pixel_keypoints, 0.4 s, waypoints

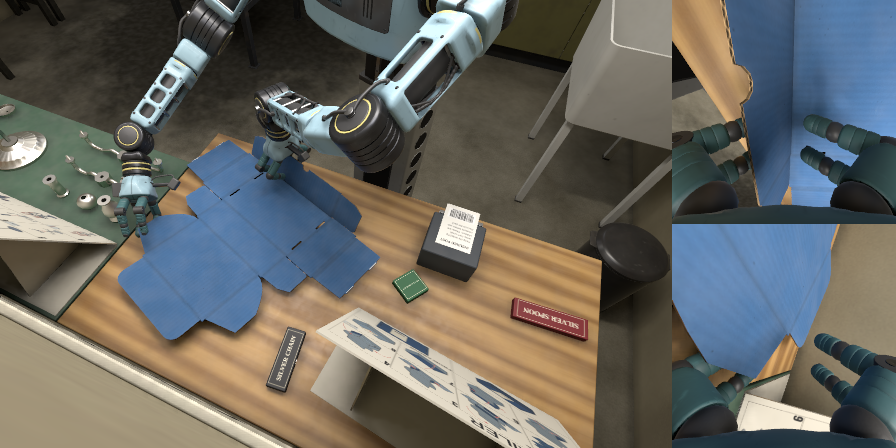R -441 26 843, 10 99 -5, 15 -6 -99, 57, tips 18 -37 119, 19 37 119, -19 37 119, -19 -37 119. L -132 -138 971, -1 54 84, -69 60 -40, 33, tips 19 25 109, 19 -25 109, -19 -25 109, -19 25 109. Base. Camera 776, 0 -54 -84

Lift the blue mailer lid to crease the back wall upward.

R303438500312516496301515504t501501499i500500501m500500500r500500500 L444341450442404456456389454t500498500i500502500m500502500r500498500 B500500500
